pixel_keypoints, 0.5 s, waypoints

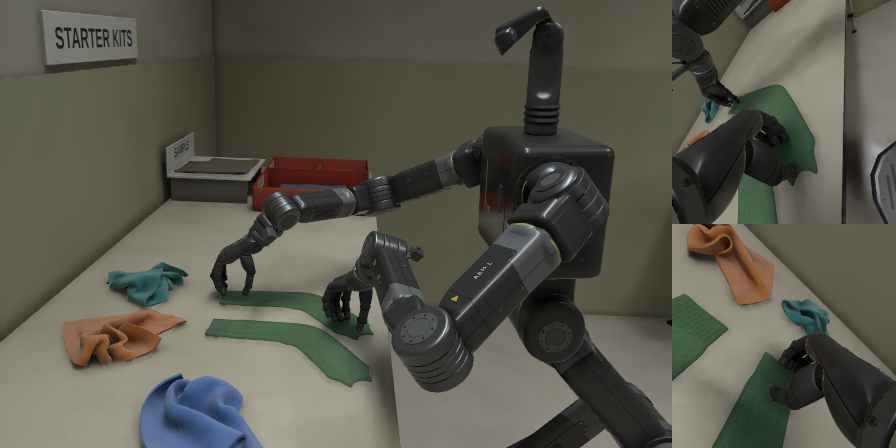R -241 156 1444, -6 95 29, -100 -5 -4, 36, tips 15 21 125, 21 72 126, 4 72 126, -13 73 122, -28 75 109. L 35 206 1310, -5 95 31, 56 29 -78, 36, tips 15 -22 124, 21 -72 125, 4 -73 125, -13 -73 121, -28 -75 109. Base. Camera 602, 4 -96 -29

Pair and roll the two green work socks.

R399531502410603502389601502t499499501i500500500l500500500 L519570503524656501507639505t500500500i500500500m500500500r500500500l500500500 B500500500
